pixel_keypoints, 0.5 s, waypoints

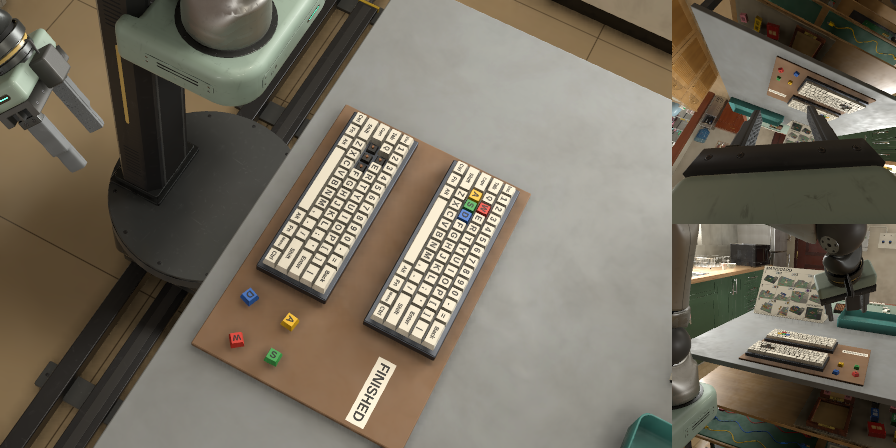R -291 -96 1211, 51 67 53, 10 -66 74, 65. Camera 2166, 10 -48 -87

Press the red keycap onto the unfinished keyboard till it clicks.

R240327514297461527290438504
